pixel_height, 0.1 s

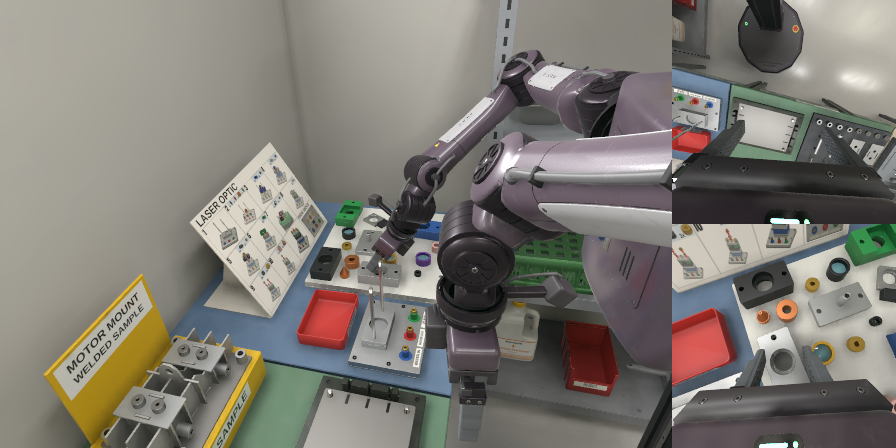R 37 725 906, -42 87 27, 55 0 84, 52. L 108 479 350, 0 100 0, -12 0 -99, 110. Base. Camera 782, -5 56 83, 100 9 0

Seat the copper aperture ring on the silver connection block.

R361251059500515500500 L462383303 B500500500
